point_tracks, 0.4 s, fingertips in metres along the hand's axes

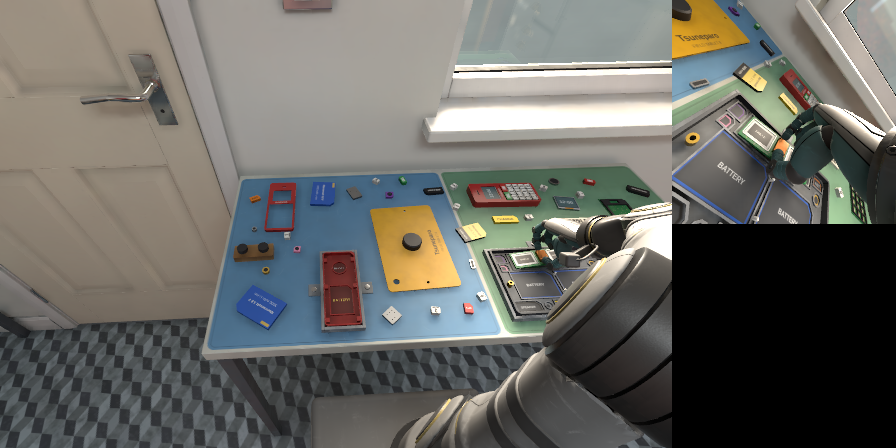R 386 60 619, 0 67 74, -5 -74 67, 9, tips 15 23 91, 15 53 92, 6 37 53. Base. Head -3 48. Camera 1326, 0 -67 -74
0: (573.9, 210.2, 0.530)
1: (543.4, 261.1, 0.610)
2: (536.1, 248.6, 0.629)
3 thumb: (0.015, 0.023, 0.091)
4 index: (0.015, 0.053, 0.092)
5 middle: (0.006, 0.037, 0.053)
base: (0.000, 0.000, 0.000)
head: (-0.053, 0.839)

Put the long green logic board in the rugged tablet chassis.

0: (571.3, 213.7, 0.536)
1: (539.8, 261.6, 0.619)
2: (534.9, 253.1, 0.632)
3 thumb: (0.015, 0.027, 0.088)
4 index: (0.016, 0.048, 0.090)
head: (-0.056, 0.839)
